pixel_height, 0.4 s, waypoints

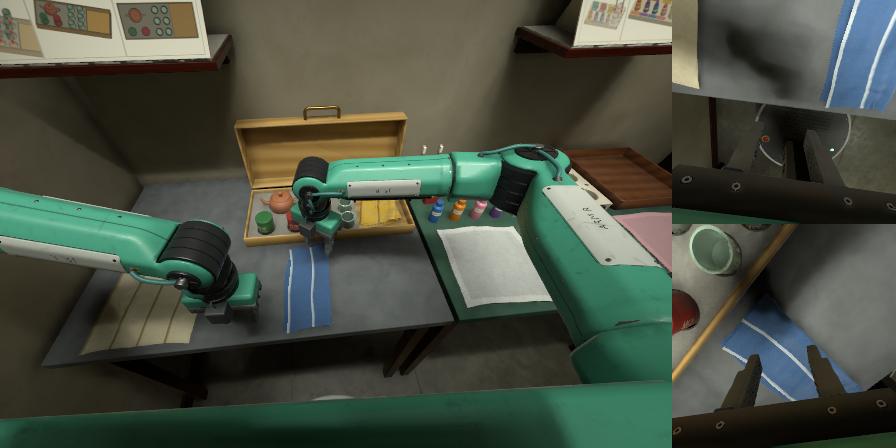R -44 529 395, 1 100 0, 85 0 -52, 50. L -187 496 196, 0 100 -1, 100 0 6, 45. Base. Head -3 49. Camera 625, 0 75 66, 100 0 0

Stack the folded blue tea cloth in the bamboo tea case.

R314254085500551501500 L239315129 B500500500
